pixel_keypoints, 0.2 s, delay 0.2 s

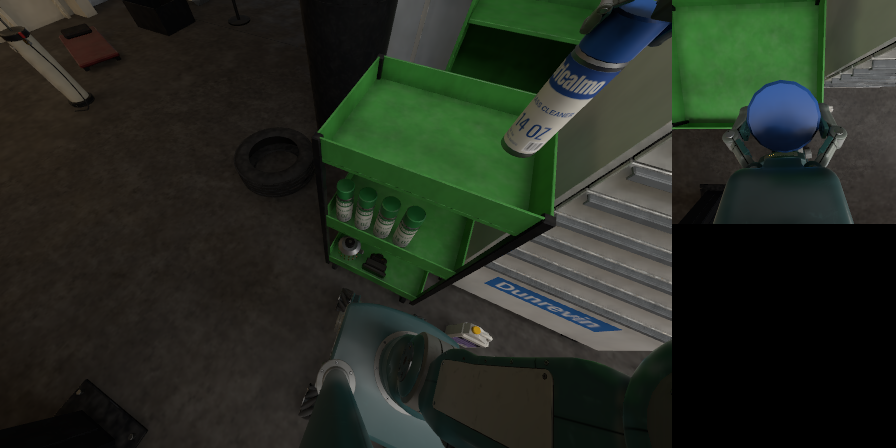R 368 -247 293, 24 -5 97, 90 38 -20, 64. Base. Camera 624, 0 -48 -88

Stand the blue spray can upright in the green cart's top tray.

R896094494750204493815221499 B526527487
